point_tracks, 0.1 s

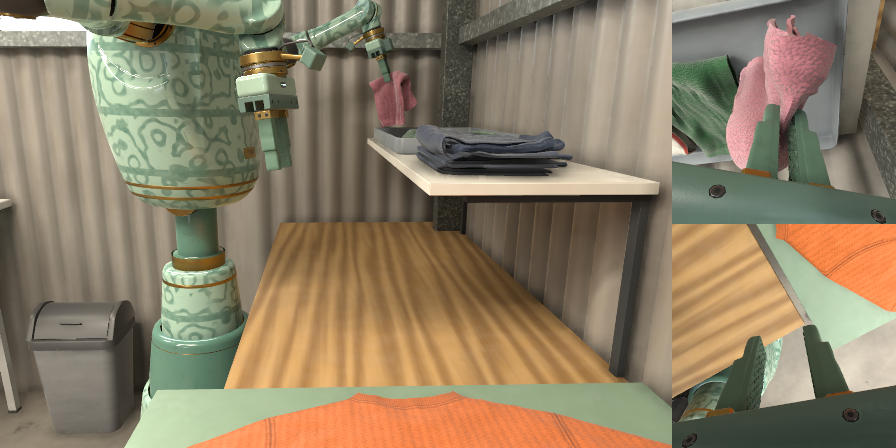R -85 -94 750, 13 97 18, -28 21 -94, 32. L 168 -471 1626, 34 92 21, 34 -33 88, 9. Base. Camera 1229, 0 -97 -23
0: (265.4, 76.8, 0.728)
1: (284.5, 158.1, 0.774)
2: (271.1, 161.5, 0.726)
10: (375.1, 40.1, 1.601)
11: (388.1, 76.8, 1.639)
12: (385.9, 77.4, 1.614)
base: (0.000, 0.000, 0.000)

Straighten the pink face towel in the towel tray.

0: (265.3, 76.9, 0.728)
1: (284.4, 158.1, 0.774)
2: (271.0, 161.5, 0.726)
10: (372.6, 40.1, 1.602)
11: (385.1, 77.0, 1.638)
12: (384.1, 77.2, 1.615)
